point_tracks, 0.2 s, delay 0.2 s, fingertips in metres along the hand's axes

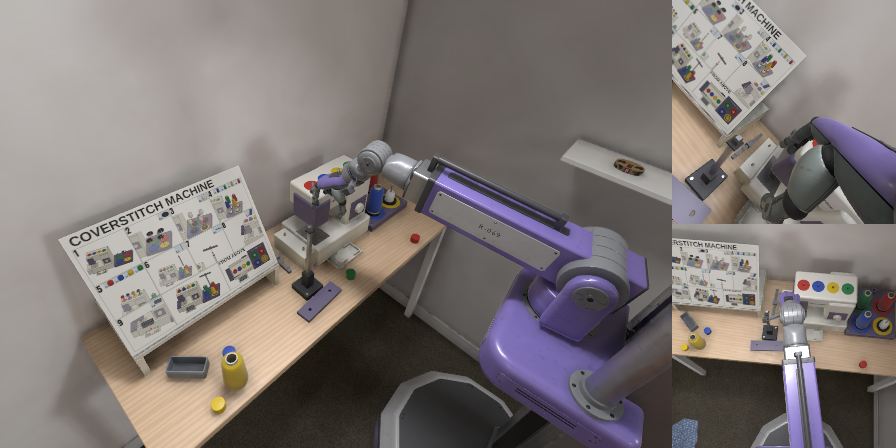R -25 -42 997, -8 75 66, -84 -40 36, 65, tips 15 8 122, 24 88 123, 7 88 123, -8 32 78, -18 32 71. Base. Camera 921, 8 -74 -66
0: (328.9, 172.0, 0.917)
1: (339.0, 213.9, 0.981)
2: (313.7, 202.1, 1.012)
3 thumb: (0.015, 0.008, 0.122)
4 index: (0.024, 0.088, 0.123)
5 middle: (0.007, 0.088, 0.123)
6 ring: (-0.008, 0.032, 0.078)
7 little: (-0.018, 0.032, 0.071)
base: (0.000, 0.000, 0.000)

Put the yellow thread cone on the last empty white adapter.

0: (302.3, 198.2, 0.862)
1: (314.5, 240.9, 0.926)
2: (288.7, 227.2, 0.957)
3 thumb: (0.015, 0.007, 0.122)
5 middle: (0.007, 0.087, 0.123)
6 ring: (-0.009, 0.031, 0.077)
7 little: (-0.018, 0.033, 0.070)
